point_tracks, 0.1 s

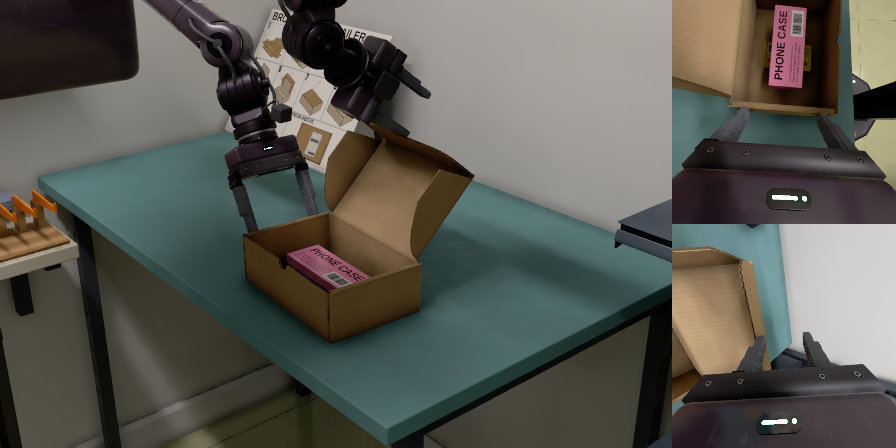R 109 -166 1315, 67 37 65, 49 -87 -1, 53. L -85 -12 1412, 30 95 -4, -83 24 -50, 99. Base. Camera 635, -2 -92 -40
0: (356.1, 70.4, 1.238)
1: (397.3, 131.5, 1.315)
2: (421.9, 87.8, 1.315)
10: (258.4, 143.2, 1.417)
11: (247.8, 224.6, 1.382)
12: (313.0, 206.8, 1.442)
base: (0.000, 0.000, 0.000)

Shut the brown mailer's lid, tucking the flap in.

0: (328.3, 77.1, 1.215)
1: (372.1, 138.8, 1.293)
2: (397.0, 94.1, 1.292)
10: (258.3, 145.6, 1.418)
11: (247.4, 227.3, 1.384)
12: (312.5, 209.3, 1.444)
